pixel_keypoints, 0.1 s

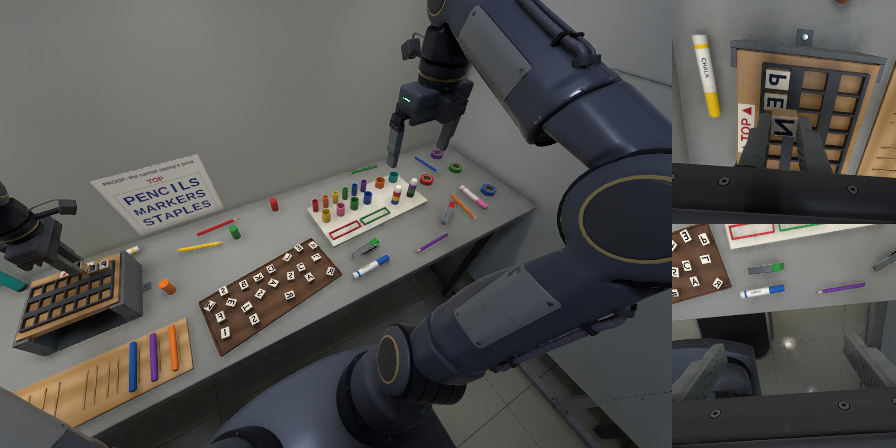R 157 -138 474, 0 65 76, 89 -35 30, 110. L -607 95 580, 1 65 76, 48 67 -57, 23. Base. Camera 648, 0 -65 -76

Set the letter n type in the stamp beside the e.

R601289500 L186514513234566523236556500 B500500500
